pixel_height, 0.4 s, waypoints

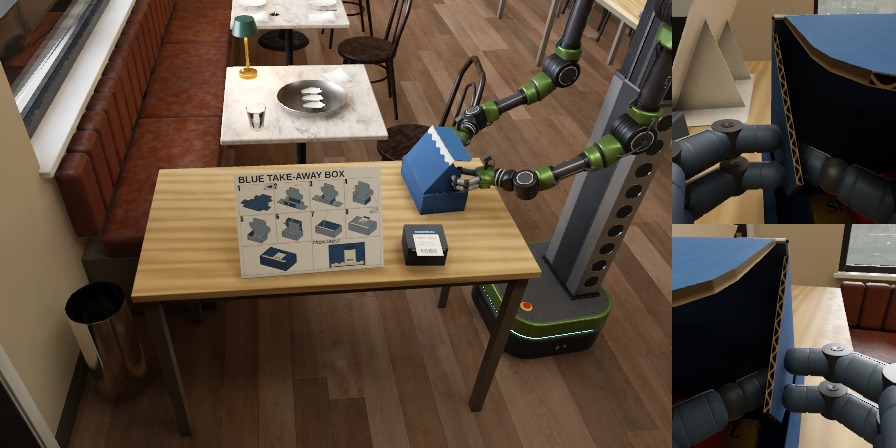R 361 1045 1683, -94 9 -33, -34 -11 93, 0, tips 0 -10 128, 12 8 131, -12 5 128. L 402 1045 1471, -99 9 -5, -4 11 99, 0, tips 0 10 129, 12 -10 130, -12 -6 128. Base. Camera 1173, 2 65 76, 100 -3 0

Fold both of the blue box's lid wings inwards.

R430148107503501506500t500512492i500480487m500497499 L450183107494499505499t500487490i500520488m500502499 B500500500
